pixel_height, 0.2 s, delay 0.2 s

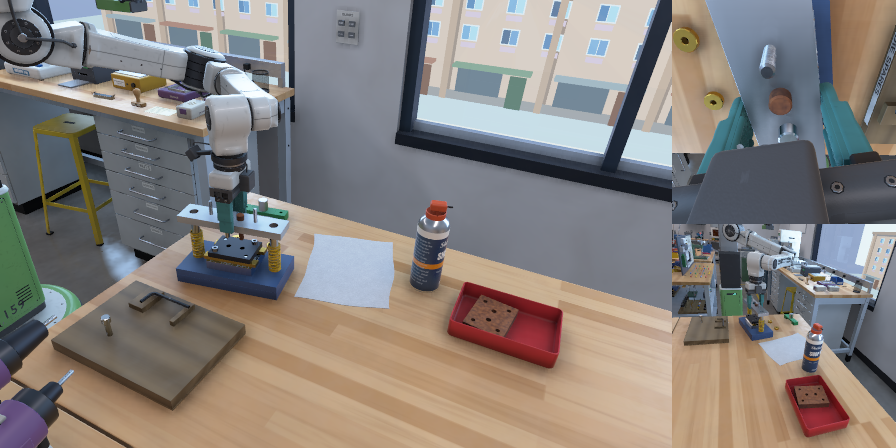R -195 522 873, -1 100 0, -24 -1 -97, 56. Base. Camera 667, 2 51 86, 100 -4 0

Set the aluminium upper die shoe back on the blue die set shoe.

R232222136500500500490 B500500500
